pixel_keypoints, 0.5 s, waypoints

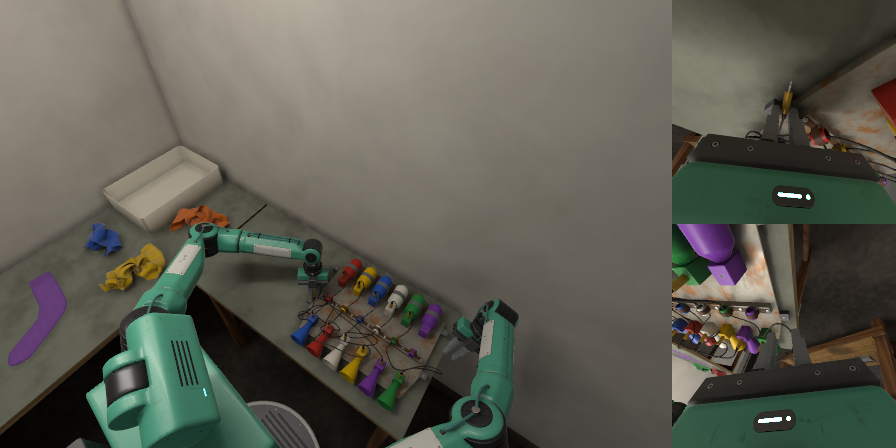R 364 408 1030, -49 71 50, 78 62 -11, 22. L -84 277 1255, 0 87 50, 100 -1 1, 14. Base. Camera 1145, 1 -65 -76

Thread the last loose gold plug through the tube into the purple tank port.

R640659500608684500619697500 L475567505479603505474604505 B500500500
